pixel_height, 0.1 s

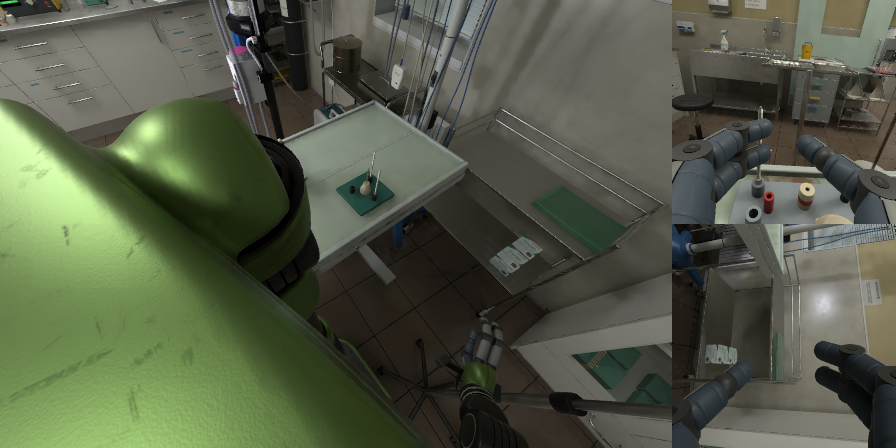R 341 615 105, 46 17 87, 8 -99 15, 49, tips 0 -34 145, 12 33 146, -12 33 146. L -473 576 266, -82 10 -56, -56 0 83, 20, tips 0 19 146, 12 -18 147, -12 -18 146. Base. Head 52 57. Camera 742, 0 83 55, 100 0 0

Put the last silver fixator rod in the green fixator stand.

Rt500500500i500500500m500500500 L143275152500483500501t500500499i500500500m500500500 B500500500
